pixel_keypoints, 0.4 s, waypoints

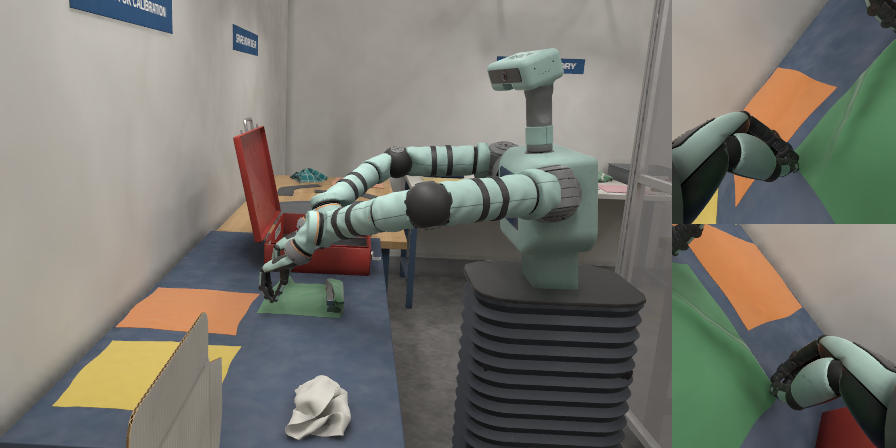R -133 125 1599, -8 97 22, -99 -5 -12, 0, tips 13 37 102, 18 47 104, 4 45 104. L -143 169 1406, -7 97 23, 98 11 -16, 0, tips 13 -36 104, 18 -44 105, 4 -42 105. Base. Camera 528, 4 -97 -23

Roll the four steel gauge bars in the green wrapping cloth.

R451503500t501504498i499496499m500500499 L439533501443609500432606501t501499499i500501499m500499500 B500500500
